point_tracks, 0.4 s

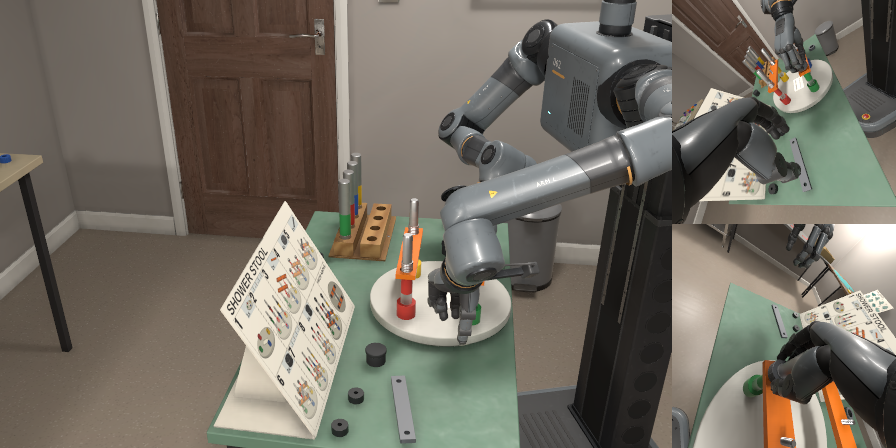R 291 85 1447, 2 88 47, -63 37 -68, 29, tips 17 25 123, 26 69 124, 6 71 124, -14 43 56. L 200 164 1157, 3 89 45, 16 44 -88, 51, tips 17 -13 124, 27 -80 125, 6 -80 124, -13 -40 67. Base. Camera 916, -3 -89 -46
0: (479.7, 212.4, 1.391)
1: (481.0, 259.1, 1.464)
2: (469.3, 268.7, 1.431)
3: (0.017, 0.025, 0.123)
4: (0.026, 0.069, 0.124)
5: (0.006, 0.071, 0.124)
6: (-0.014, 0.043, 0.056)
10: (458.9, 259.3, 1.102)
11: (461.9, 334.4, 1.126)
12: (448.8, 310.2, 1.188)
13: (0.017, -0.013, 0.124)
14: (0.027, -0.080, 0.125)
15: (0.006, -0.080, 0.124)
16: (-0.013, -0.040, 0.067)
base: (0.000, 0.000, 0.000)

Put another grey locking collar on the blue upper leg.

0: (479.2, 213.0, 1.390)
1: (482.3, 263.5, 1.449)
2: (466.6, 265.3, 1.443)
3: (0.021, 0.049, 0.115)
4: (0.025, 0.058, 0.121)
5: (0.006, 0.058, 0.120)
6: (-0.013, 0.043, 0.056)
10: (458.5, 259.9, 1.102)
11: (461.7, 335.0, 1.125)
12: (448.5, 310.6, 1.188)
14: (0.026, -0.080, 0.125)
16: (-0.013, -0.040, 0.066)
